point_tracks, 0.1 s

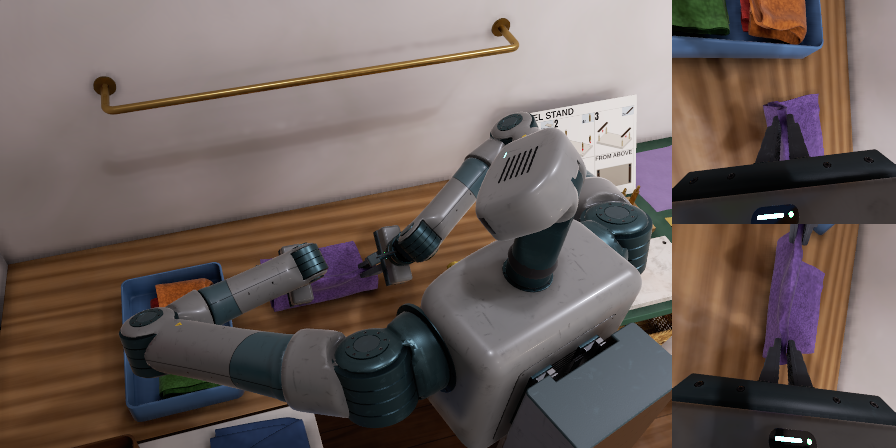R 73 113 1537, -40 29 87, -22 -95 22, 12. L -125 152 1503, -26 28 93, -23 -95 22, 12. Base. Camera 2099, 0 -68 -73
0: (387.3, 256.7, 1.433)
1: (365.9, 275.0, 1.534)
2: (362.8, 262.4, 1.541)
10: (292.9, 276.0, 1.392)
11: (281.9, 279.4, 1.507)
12: (284.7, 292.3, 1.500)
base: (0.000, 0.000, 0.000)

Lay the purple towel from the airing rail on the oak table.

0: (390.4, 273.9, 1.433)
1: (368.4, 289.8, 1.535)
2: (365.8, 278.6, 1.541)
10: (296.3, 293.7, 1.392)
11: (285.1, 295.9, 1.507)
12: (287.6, 307.5, 1.501)
